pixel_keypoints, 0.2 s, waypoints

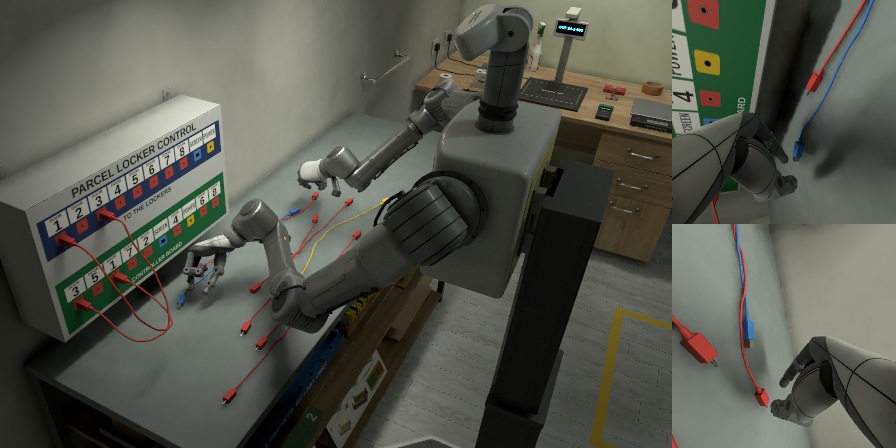R -70 -120 1918, 11 30 95, -98 -14 16, 10, tips 15 32 135, 16 69 135, 7 47 80, -11 44 71. L -344 159 1488, -26 96 -9, 93 22 -28, 10, tips 15 -32 134, 16 -70 135, 7 -47 80, -11 -43 72. Base. Camera 1028, 3 -83 -56

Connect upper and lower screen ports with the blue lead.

R473421508484443507473440508t500499499i500500500m500500499r500500500 L371523502362593504355589503t500499500i500500500m500500500r500500499 B500500500
